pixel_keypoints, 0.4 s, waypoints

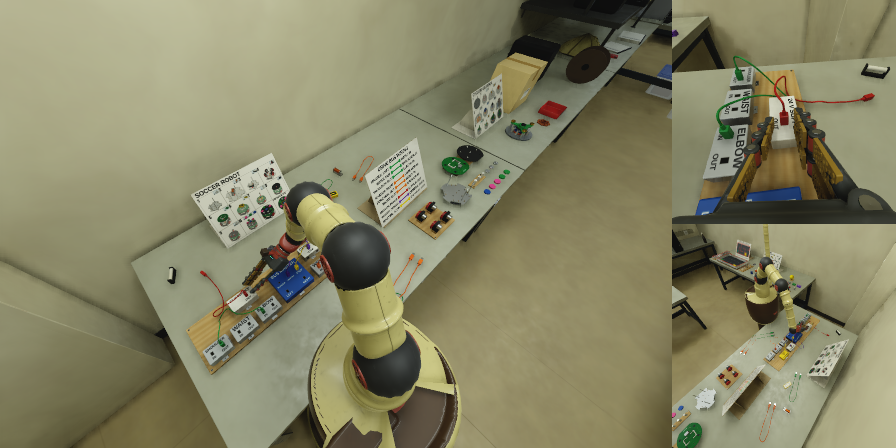R -338 246 1045, -67 74 12, -62 -64 46, 31. Base. Camera 1081, 0 -61 -80

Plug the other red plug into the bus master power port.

R432532443420573460411560451 B500500500
